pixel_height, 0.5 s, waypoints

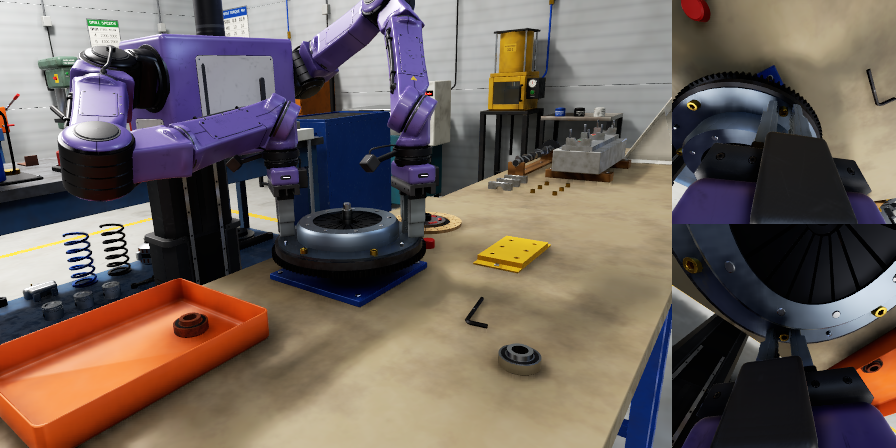R -109 269 920, 0 100 -1, 23 -1 -97, 21. L 131 268 877, 0 100 0, 24 0 -97, 21. Base. Camera 361, -1 28 96, 100 5 0

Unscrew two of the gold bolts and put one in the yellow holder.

R285227093500547500495 L412227093500547500495 B500500500
